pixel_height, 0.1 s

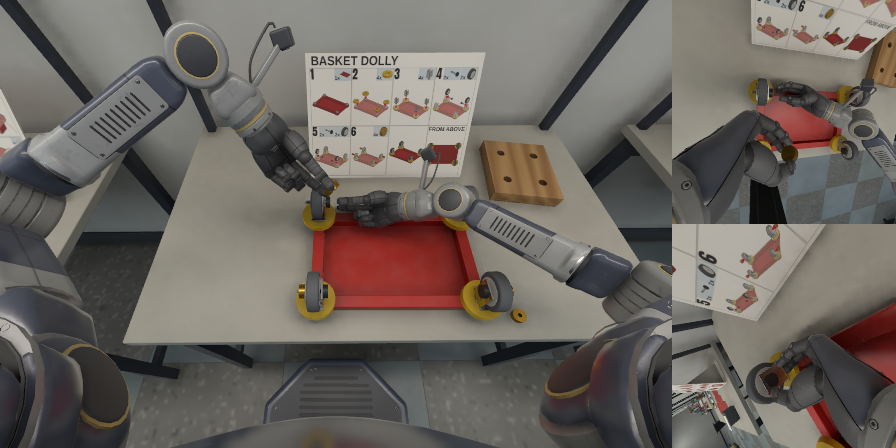R 16 513 387, -100 0 -1, 0 87 50, 31, tips 14 24 125, 24 70 125, 6 70 125, -10 40 66, -22 39 60. L -15 348 298, 72 42 -55, 11 -85 -51, 19, tips 14 -29 124, 23 -63 126, 6 -61 125, -10 -43 56, -22 -42 51. Base. Head 0 57. Camera 598, 0 84 54, 100 0 0

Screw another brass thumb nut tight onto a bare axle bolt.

R342202085500500500501t500501500i500499500m500500500r500500499l500500499 L319177251489486497485t502484496i498511497m500505498r500500500l501501501 B500500500
